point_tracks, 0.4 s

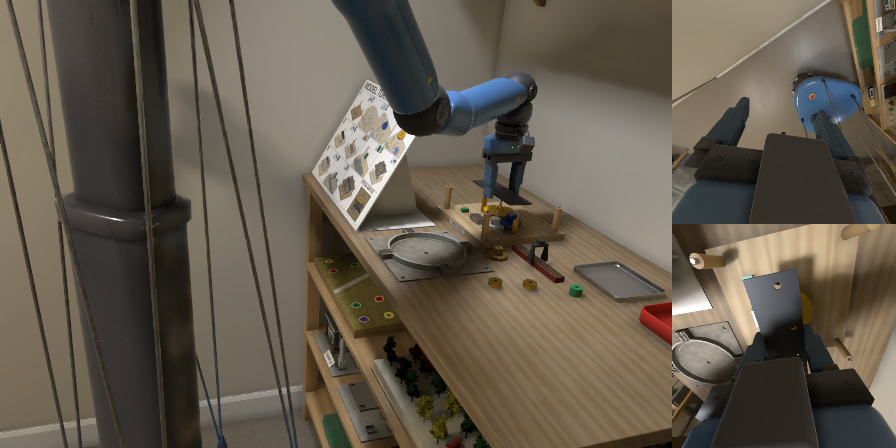R 369 -74 1273, -4 92 39, 96 -8 28, 53. L -493 -170 1360, -4 92 39, 91 19 -36, 94. Base. Camera 1367, 4 -92 -39
0: (508.6, 137.2, 1.227)
1: (485.8, 190.8, 1.263)
2: (514.5, 188.7, 1.284)
10: (123.3, 101.2, 1.313)
11: (147.6, 155.2, 1.340)
12: (110.1, 148.2, 1.380)
base: (0.000, 0.000, 0.000)

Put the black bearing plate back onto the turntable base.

0: (507.8, 141.8, 1.231)
1: (487.0, 195.0, 1.269)
2: (511.7, 193.1, 1.286)
10: (123.2, 101.2, 1.313)
11: (147.6, 155.2, 1.340)
12: (110.0, 148.2, 1.380)
